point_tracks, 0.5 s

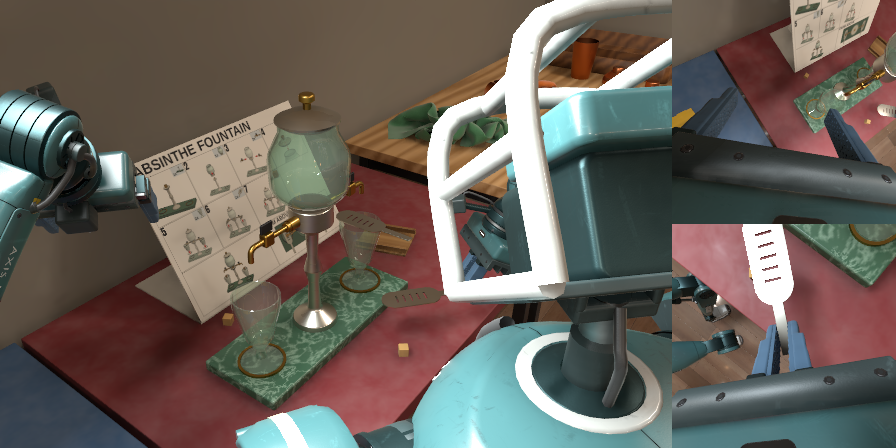R 206 109 1029, -44 81 38, -20 -50 84, 11. L -269 -8 711, -9 32 94, 99 -11 13, 102. Base. Camera 709, -1 -86 -51
0: (497.6, 230.2, 0.984)
1: (462.0, 293.9, 1.016)
2: (455.1, 283.1, 1.042)
10: (67.6, 175.2, 0.598)
11: (155.1, 210.2, 0.719)
12: (45.9, 221.5, 0.703)
base: (0.000, 0.000, 0.000)

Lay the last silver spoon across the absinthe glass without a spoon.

0: (448.3, 228.8, 0.868)
1: (404.4, 290.6, 0.921)
2: (405.1, 282.8, 0.938)
10: (67.4, 175.1, 0.598)
11: (154.9, 210.0, 0.719)
12: (45.8, 221.4, 0.703)
